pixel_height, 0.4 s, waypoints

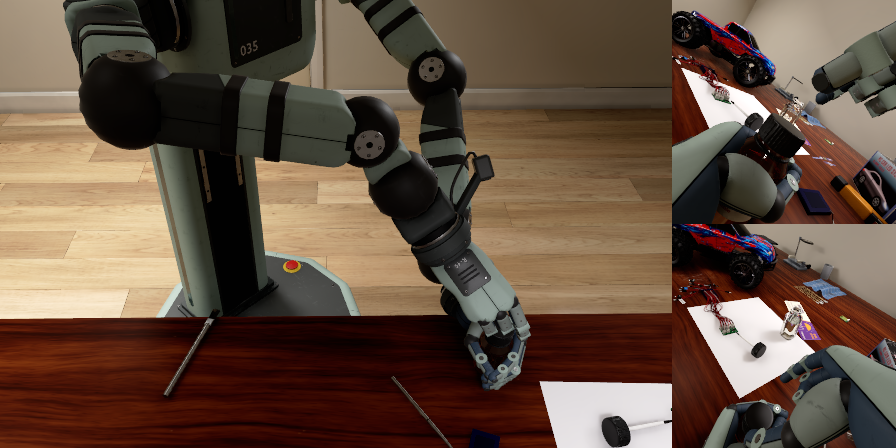R 189 533 471, 41 87 29, 41 10 -90, 38, tips 13 5 104, 13 74 105, 5 37 62, -8 33 56. L 183 617 441, -33 10 -94, -94 0 33, 0, tips 14 -37 97, 17 -42 103, 4 -34 98, -10 -37 100. Camera 659, 0 65 76, 100 1 0

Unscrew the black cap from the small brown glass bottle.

R505308125484513529501t500500500i500500500m500500500r500500500 L490376042502500499500t506476486i498523486m500501500r500502499
